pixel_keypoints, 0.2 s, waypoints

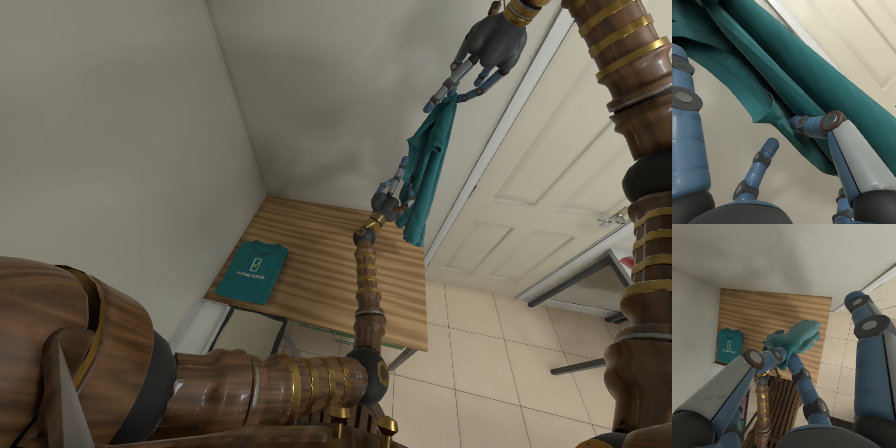R 335 -366 628, -19 33 93, 59 79 -16, 0, tips 0 -8 180, 115 0 177, 6 12 181, -116 0 177. L 266 -159 892, 59 -74 34, 80 45 -40, 30, tips 0 25 179, 145 0 158, 0 -25 179, -146 0 158. Base. Head 11 49. Camera 1865, 0 -65 -76

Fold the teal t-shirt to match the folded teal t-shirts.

R653237501t500518489i500500500m494473483r499500500 L550471499570442502561437497t500500500i501500499m500500500r500500500
